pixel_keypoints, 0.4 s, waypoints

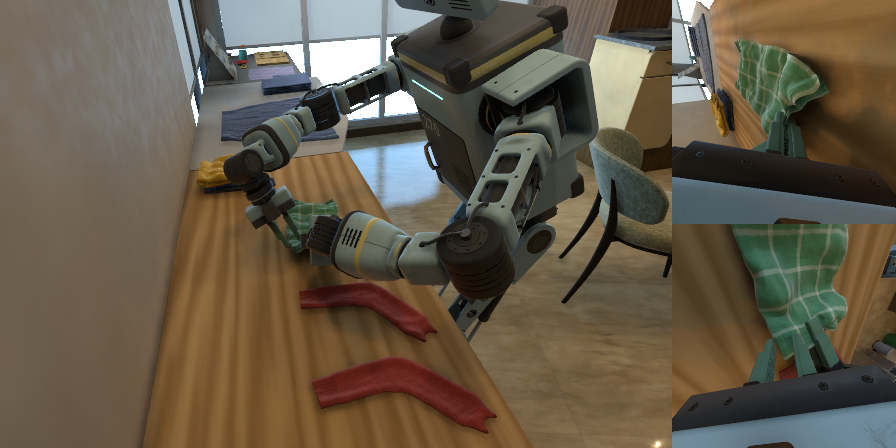R -108 37 1018, 49 80 35, 86 -52 -2, 24. L -50 47 1031, -16 10 98, 3 99 -10, 2. Base. Camera 1445, -4 -84 -55

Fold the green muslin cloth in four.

R418435489435505491451493491 L485522500479536500479518500 B500500500
